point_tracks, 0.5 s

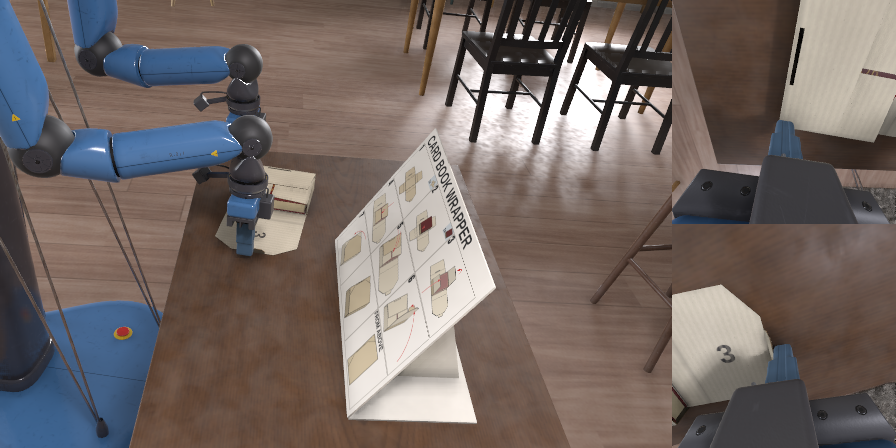R -168 43 1160, -11 83 54, -11 53 -84, 0. L -205 -142 1380, -10 79 61, -13 59 -79, 0. Base. Camera 749, 11 -81 -58
0: (246.5, 190.6, 1.095)
1: (245.4, 243.5, 1.169)
2: (242.9, 249.5, 1.152)
10: (242.3, 109.3, 1.308)
11: (240.7, 160.7, 1.372)
12: (243.0, 156.1, 1.388)
base: (0.000, 0.000, 0.000)

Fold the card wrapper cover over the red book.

0: (228.5, 194.9, 1.095)
1: (228.5, 247.5, 1.168)
2: (225.7, 253.8, 1.151)
10: (242.7, 112.0, 1.311)
11: (240.7, 163.1, 1.376)
12: (243.1, 158.4, 1.392)
